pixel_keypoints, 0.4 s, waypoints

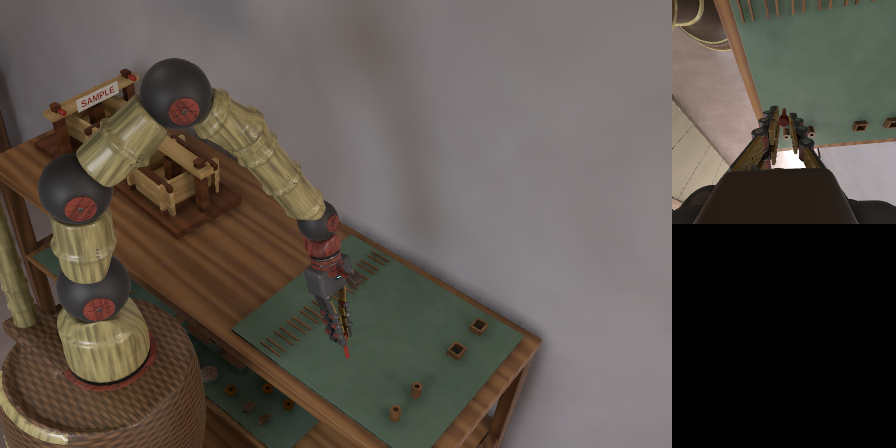R 12 232 1574, 17 86 47, 70 -45 56, 15. Base. Camera 2161, 5 -75 -66

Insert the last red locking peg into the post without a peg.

R433543549457611541462599541 B500500500
